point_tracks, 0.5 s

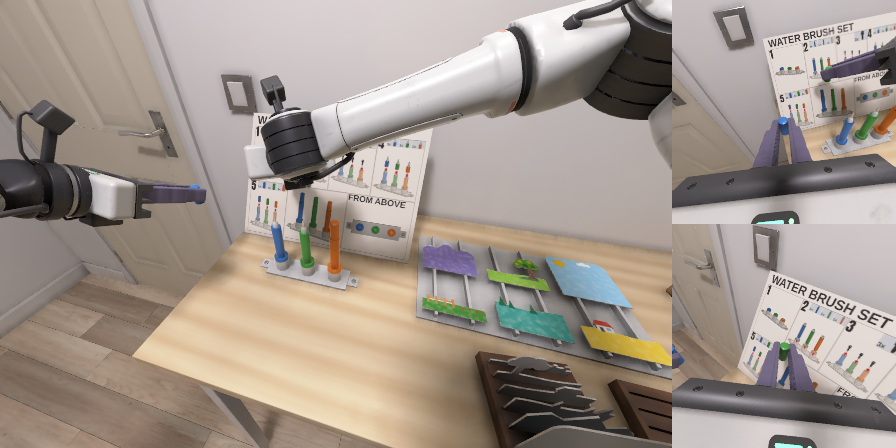R -100 -116 517, -22 -12 97, 97 -16 20, 16. L -270 -58 465, 33 -10 94, 92 24 -30, 16. Base. Head -12 38. Camera 1271, 0 -79 -62
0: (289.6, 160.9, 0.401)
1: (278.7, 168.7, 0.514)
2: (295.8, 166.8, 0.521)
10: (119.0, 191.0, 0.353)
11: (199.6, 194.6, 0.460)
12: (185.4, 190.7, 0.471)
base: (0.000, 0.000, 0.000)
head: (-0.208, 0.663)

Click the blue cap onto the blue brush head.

0: (290.2, 161.7, 0.387)
1: (283.4, 169.0, 0.501)
2: (293.2, 168.0, 0.505)
10: (119.1, 191.0, 0.353)
11: (196.5, 193.7, 0.462)
12: (188.6, 191.6, 0.468)
